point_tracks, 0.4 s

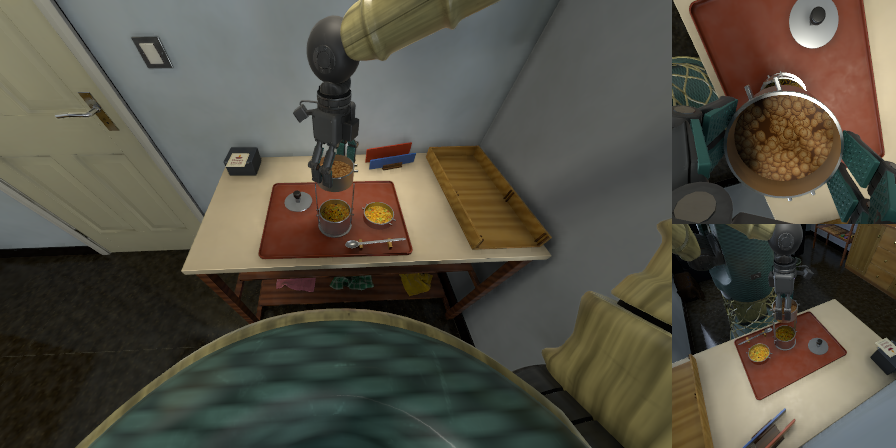R -3 -134 542, 0 62 78, 54 -66 52, 93. Base. Camera 560, 0 -63 -78
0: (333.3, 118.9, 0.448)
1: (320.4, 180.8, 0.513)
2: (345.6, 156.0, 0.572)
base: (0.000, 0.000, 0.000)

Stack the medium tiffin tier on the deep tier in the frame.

0: (333.3, 132.1, 0.470)
1: (322.5, 188.3, 0.538)
2: (343.8, 166.5, 0.590)
